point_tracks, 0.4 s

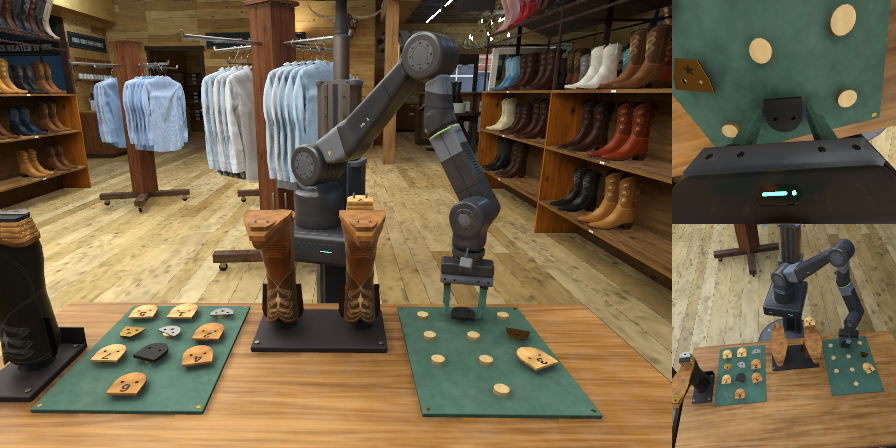R 291 197 1023, 0 96 29, -97 -6 23, 63. Base. Camera 1209, -1 -96 -28
0: (466.4, 260.2, 0.989)
1: (481.3, 311.2, 1.013)
2: (443.6, 307.2, 1.033)
base: (0.000, 0.000, 0.000)

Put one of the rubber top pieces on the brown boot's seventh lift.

0: (466.7, 260.0, 0.989)
1: (476.5, 310.7, 1.016)
2: (448.8, 307.8, 1.030)
